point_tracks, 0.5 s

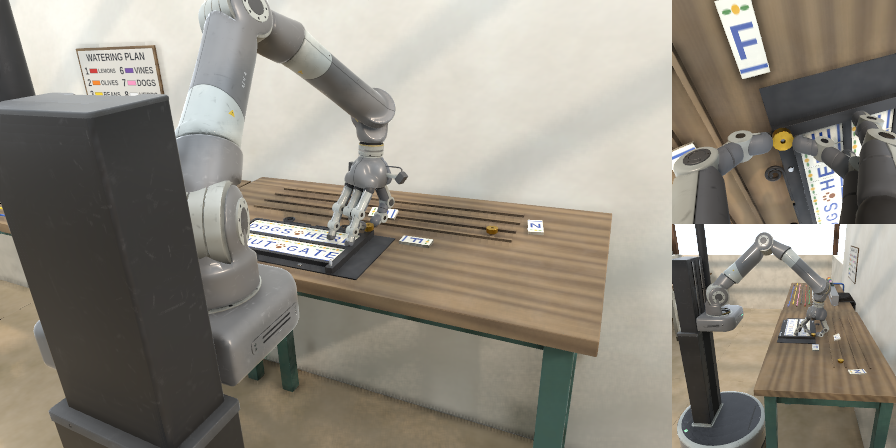R 78 7 1259, -2 95 30, -70 20 -68, 23, tips 0 -26 159, 30 97 176, 0 20 160, -30 95 177. Base. Camera 1382, -6 -92 -38
0: (368.8, 177.7, 1.223)
1: (372.4, 223.9, 1.274)
2: (360.8, 227.5, 1.244)
3: (0.000, -0.026, 0.159)
4: (0.030, 0.097, 0.176)
5: (0.000, 0.020, 0.160)
6: (-0.030, 0.095, 0.177)
base: (0.000, 0.000, 0.000)

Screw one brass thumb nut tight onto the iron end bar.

0: (367.6, 177.9, 1.224)
1: (371.2, 223.8, 1.278)
2: (361.7, 228.5, 1.239)
3: (0.000, -0.028, 0.159)
4: (0.030, 0.104, 0.172)
5: (0.000, 0.022, 0.160)
6: (-0.030, 0.102, 0.173)
